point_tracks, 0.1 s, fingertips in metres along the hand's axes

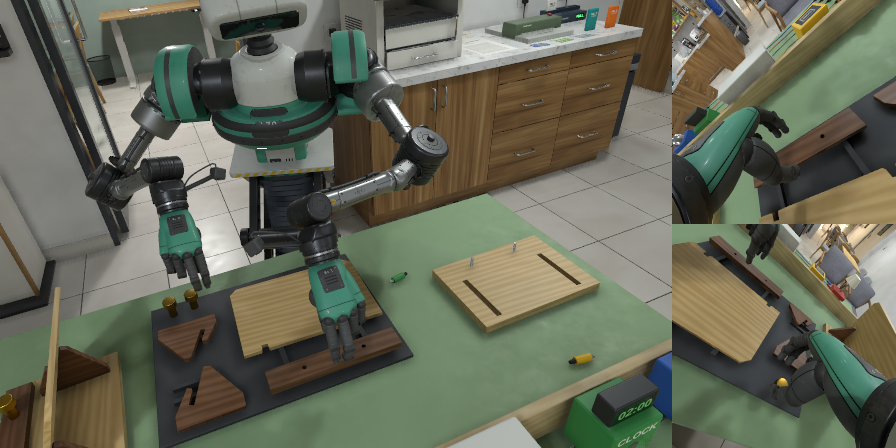R -273 103 933, 8 83 55, 35 50 -79, 40, tips 15 19 125, 24 74 125, 6 74 125, -10 41 66, -22 39 60. L -5 195 782, 8 83 55, -35 -49 79, 54, tips 15 -13 124, 24 -81 126, 6 -82 125, -10 -40 66, -22 -39 60. Base. Camera 665, -8 -83 -55
0: (184.1, 225.0, 0.866)
1: (197.6, 265.8, 0.956)
2: (201.3, 283.3, 0.909)
3 thumb: (0.015, 0.019, 0.125)
4 index: (0.024, 0.074, 0.125)
5 middle: (0.006, 0.074, 0.125)
6 ring: (-0.010, 0.041, 0.066)
7 little: (-0.022, 0.039, 0.060)
10: (325.1, 285.3, 0.715)
11: (324.6, 324.4, 0.811)
12: (339.9, 354.7, 0.752)
13 thumb: (0.015, -0.013, 0.124)
14 index: (0.024, -0.081, 0.126)
15 middle: (0.006, -0.082, 0.125)
16 ring: (-0.010, -0.040, 0.066)
17 little: (-0.022, -0.039, 0.060)
base: (0.000, 0.000, 0.000)

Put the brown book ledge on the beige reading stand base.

0: (184.0, 225.0, 0.866)
1: (197.6, 265.8, 0.956)
2: (201.2, 283.3, 0.909)
4 index: (0.024, 0.073, 0.126)
7 little: (-0.021, 0.039, 0.060)
10: (325.2, 285.3, 0.715)
11: (324.7, 324.3, 0.811)
12: (340.0, 354.7, 0.752)
13 thumb: (0.015, -0.012, 0.124)
17 little: (-0.021, -0.039, 0.060)
